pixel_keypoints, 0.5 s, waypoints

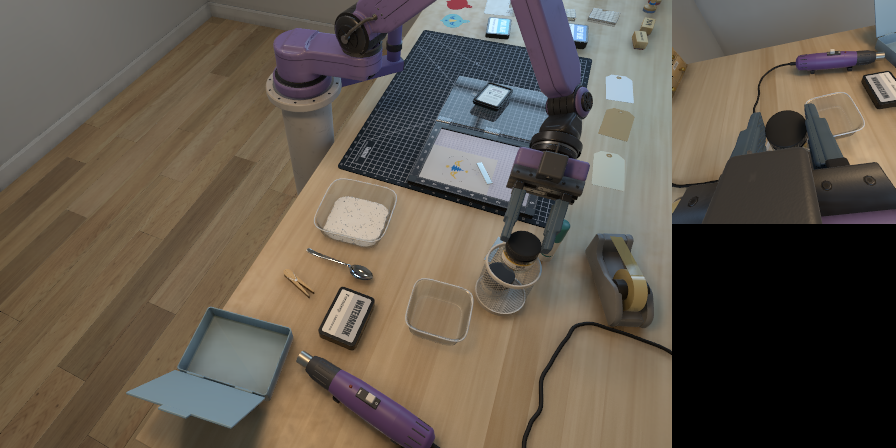R 269 20 620, -36 92 -17, -90 -30 30, 44. Camera 683, -6 -61 -79

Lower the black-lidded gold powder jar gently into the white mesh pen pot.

R703435548699552553663535547
